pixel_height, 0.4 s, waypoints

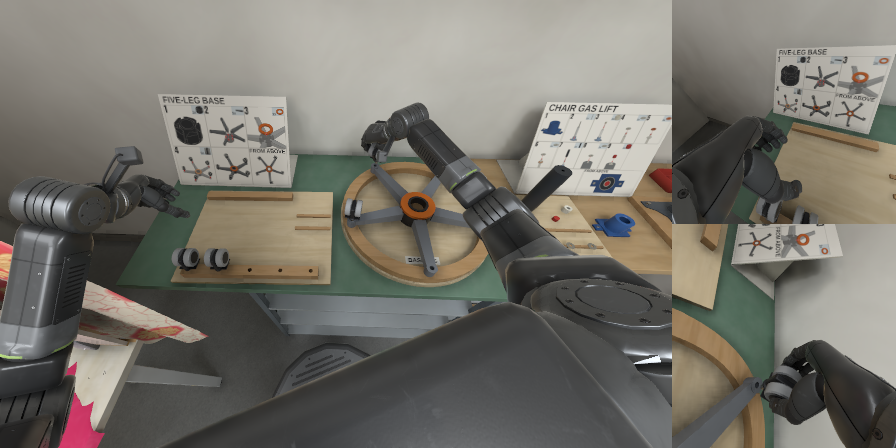R 139 509 663, 26 90 34, -80 0 60, 39, tips 15 20 124, 20 74 125, 4 74 125, -12 74 121, -28 70 109. L -366 421 359, 34 89 30, 64 1 -77, 60, tips 15 -9 124, 21 -85 126, 4 -84 125, -12 -85 122, -28 -87 109. Base. Head -20 54. Camera 649, 0 81 58, 100 0 0

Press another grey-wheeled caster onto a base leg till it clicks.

R374154130497500498485t502544482i500474492m501486496r501493498l500500500 L177202228500500500501t500500500i500499500m500500500r500500500 B500500500
